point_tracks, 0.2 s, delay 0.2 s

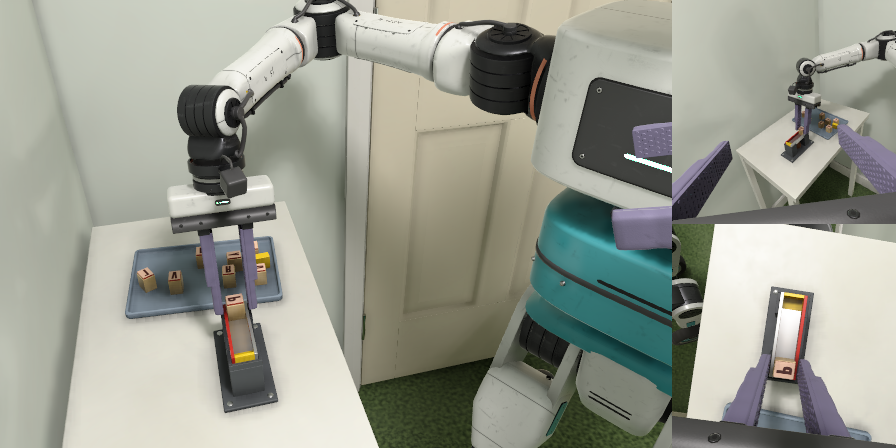R -138 104 795, 5 92 39, -96 14 -22, 34. L 214 -31 406, -82 6 56, 47 -49 74, 128. Base. Camera 614, 0 -83 -55
0: (223.1, 218.0, 0.749)
1: (253.4, 296.1, 0.801)
2: (213.8, 302.9, 0.789)
10: (875.5, 156.6, 0.339)
11: (650.7, 137.5, 0.461)
12: (633.9, 231.8, 0.352)
base: (0.000, 0.000, 0.000)

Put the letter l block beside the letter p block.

0: (218.8, 198.7, 0.737)
1: (249.4, 280.2, 0.787)
2: (208.9, 286.0, 0.777)
10: (875.3, 156.5, 0.339)
11: (650.6, 137.5, 0.461)
12: (633.6, 231.8, 0.352)
